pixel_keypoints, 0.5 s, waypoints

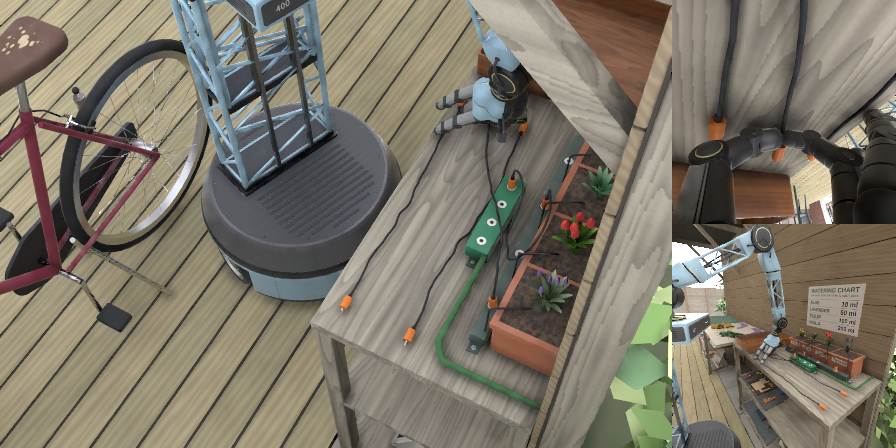R 342 -230 1917, -2 26 97, -100 -8 0, 0, tips 0 -13 157, 30 108 170, 0 6 161, -30 106 171. Camera 1506, -8 -55 -83

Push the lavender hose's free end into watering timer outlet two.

R673265435670307438657307438t500503499i500503498m500494497r500505497
